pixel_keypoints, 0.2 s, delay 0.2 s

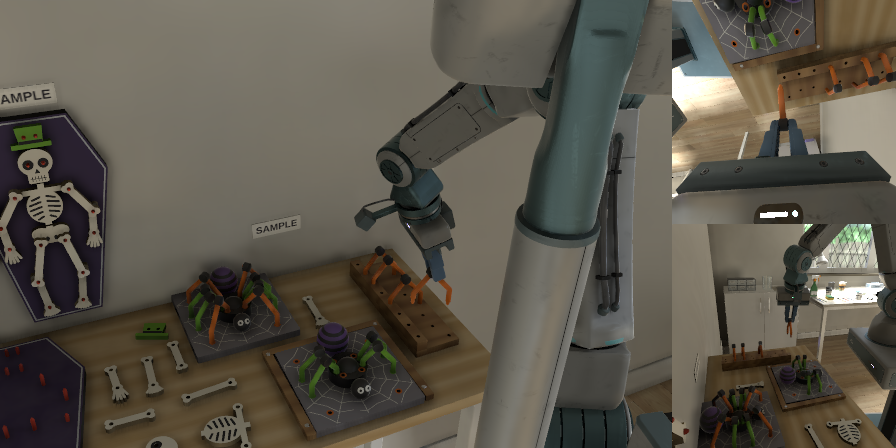R 163 74 1158, 27 77 59, -29 -51 81, 13. Base. Camera 846, 2 -85 -52

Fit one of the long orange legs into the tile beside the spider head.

R536514452555619441559609433 B500500500
